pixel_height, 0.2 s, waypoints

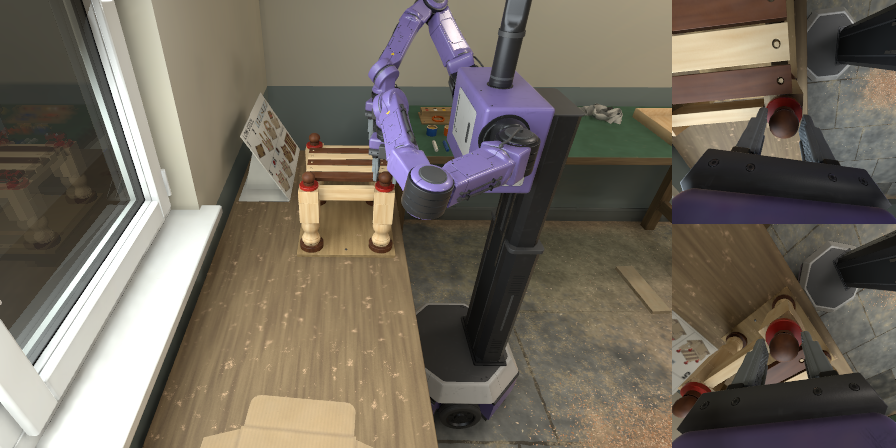R 145 628 1335, 0 100 0, 89 0 -45, 48. L 140 629 1075, 0 100 0, 95 0 -30, 46. Base. Camera 897, 0 60 80, 100 0 0

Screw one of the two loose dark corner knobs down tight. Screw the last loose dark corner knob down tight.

R379136269 L385176268500499500503 B500500500
